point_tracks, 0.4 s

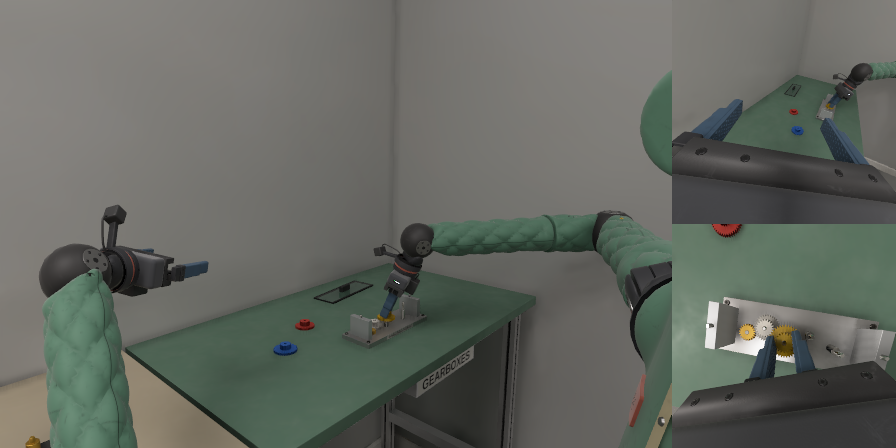R 132 226 1212, -34 89 31, 38 -17 91, 23. L -294 67 842, 32 -2 95, 93 17 -31, 110. Base. Camera 502, -1 -98 -18
0: (403.4, 270.3, 1.175)
1: (383.3, 312.5, 1.192)
2: (387.9, 306.9, 1.231)
10: (123.2, 267.2, 0.729)
11: (203.2, 266.9, 0.822)
12: (144.0, 253.0, 0.863)
base: (0.000, 0.000, 0.000)

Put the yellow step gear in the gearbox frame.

0: (403.2, 274.7, 1.177)
1: (384.4, 315.2, 1.205)
2: (386.5, 312.5, 1.223)
10: (123.2, 267.3, 0.729)
11: (203.3, 266.9, 0.822)
12: (144.1, 253.1, 0.863)
